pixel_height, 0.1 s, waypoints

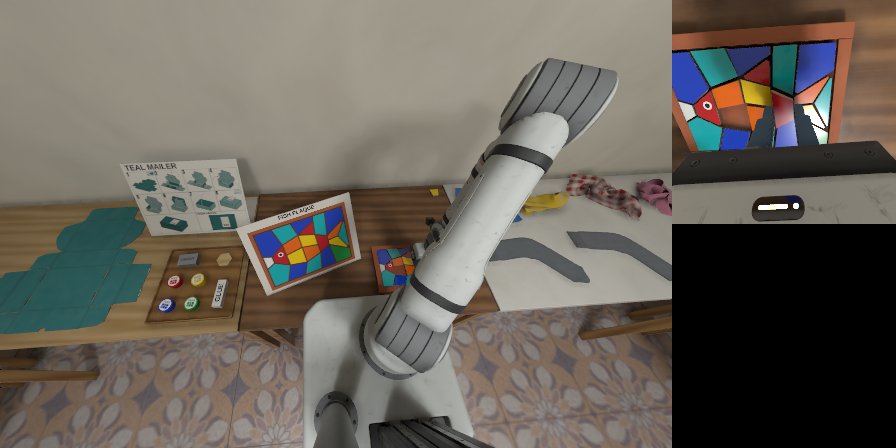R 312 760 349, -2 100 5, 99 2 10, 23. Base. Camera 820, 0 83 56, 100 0 0

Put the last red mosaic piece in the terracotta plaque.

R420261059500500499496 B501500500
